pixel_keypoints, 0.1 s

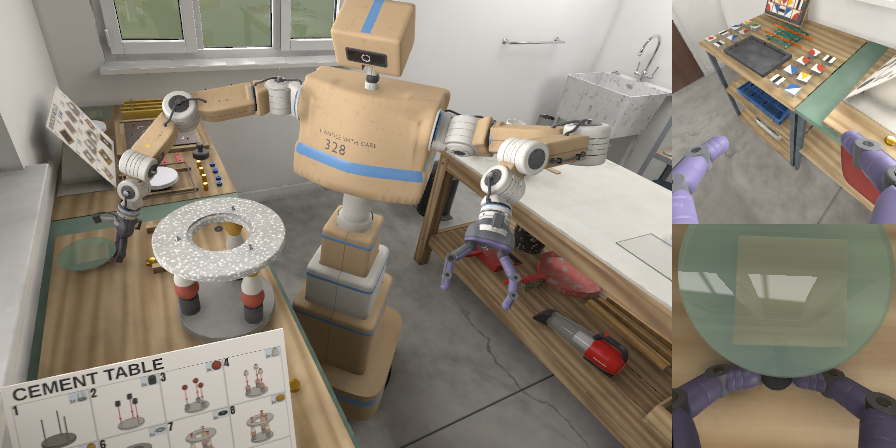R -662 92 1217, -42 81 40, -41 -57 71, 23, tips 0 -26 129, 0 14 130. L 267 131 764, -33 90 -29, -93 -27 24, 98, tips 0 58 146, 0 -57 146. Base. Camera 1634, 8 -81 -59

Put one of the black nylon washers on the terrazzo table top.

R291497500283550503282539497t500502501i500499500 L652516500607586501672617499t500500500i500500500 B500500500
